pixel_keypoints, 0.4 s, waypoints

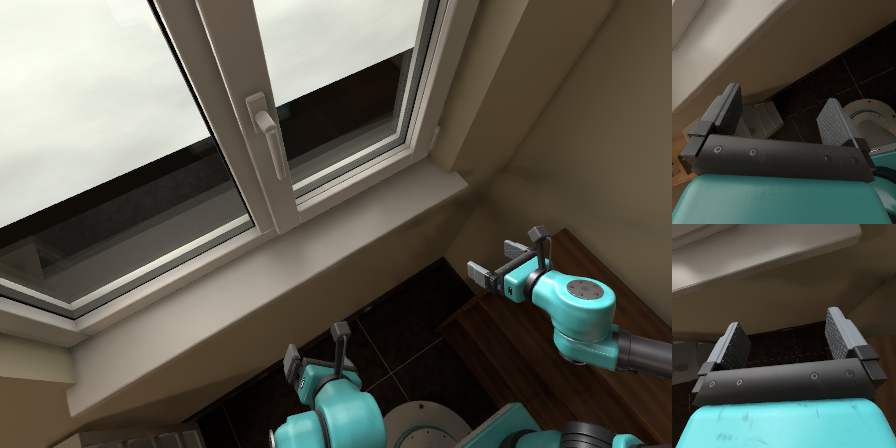R 334 77 746, -42 -33 84, 87 -42 27, 94. L -37 258 657, -32 -13 94, 89 30 34, 94. Camera 1957, -1 -47 -88

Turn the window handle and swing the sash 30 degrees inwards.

L500754487507699489451687486
